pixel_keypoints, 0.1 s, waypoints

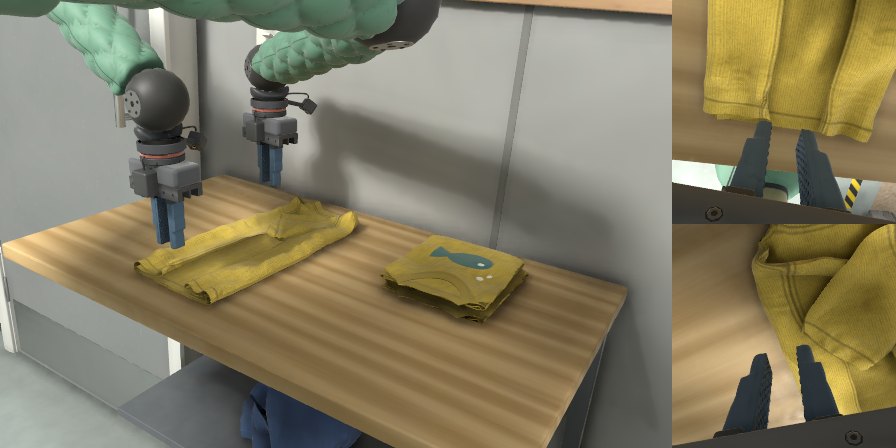R -128 -91 1222, -3 94 34, 70 26 -67, 22. L -252 20 959, 0 94 35, 79 22 -57, 22. Base. Camera 1283, 5 -93 -37

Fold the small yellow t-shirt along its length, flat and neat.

R438325487430414489445421492 L327382498342501499325492499 B500500500
